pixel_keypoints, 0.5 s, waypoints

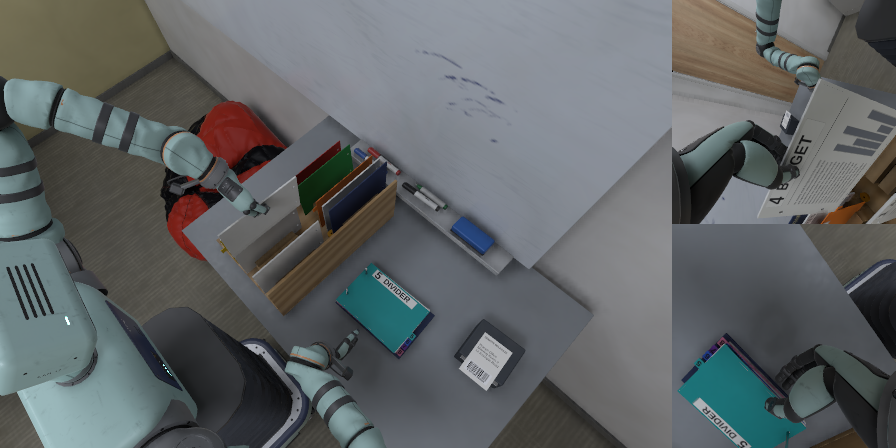R 47 286 1028, 67 -48 57, -16 65 74, 21, tips 13 23 104, 18 57 105, 3 56 105. L -165 -37 873, 37 16 92, -68 -63 38, 0, tips 14 -33 104, 20 -44 105, 4 -45 105. Base. Camera 1872, -8 -45 -89

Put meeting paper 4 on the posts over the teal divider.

R485714500519660498516672503t500500500i501500500m500500500 L417447299458477314465485307t502483493i497511495m500506497 B500500500
